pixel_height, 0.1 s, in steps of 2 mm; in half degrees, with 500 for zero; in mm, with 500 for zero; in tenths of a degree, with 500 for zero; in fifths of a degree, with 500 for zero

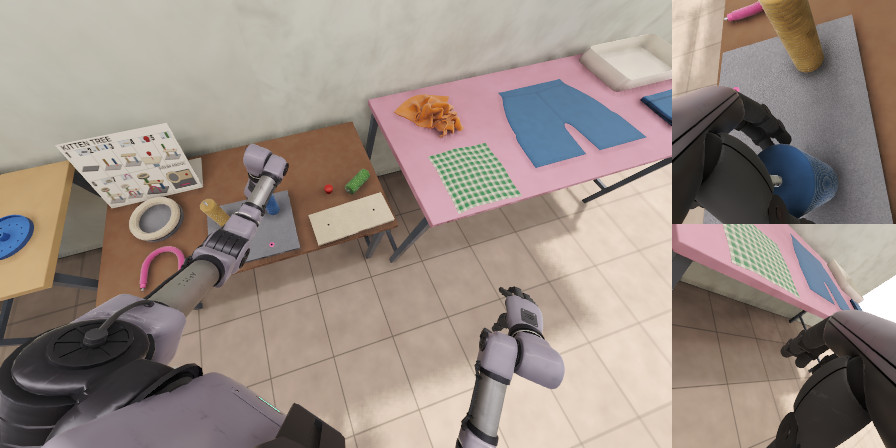R 490 712 31, 24 97 5, 43 -15 89, 96, tips 15 -12 123, 26 105 124, 5 106 125, -16 106 122, -40 102 103. L -292 786 472, 20 94 28, 70 -34 63, 70, tips 15 -4 124, 24 -89 126, 5 -90 126, -11 -40 66, -27 -38 59. Base. Head 28 67. Camera 1629, 0 92 40, 100 0 0

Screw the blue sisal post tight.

R500309459t500500500i500500500m500500500r500500500l500500500 L263193421500501500495t500495501i500502500m500503500r500500500l500500500 B500500500
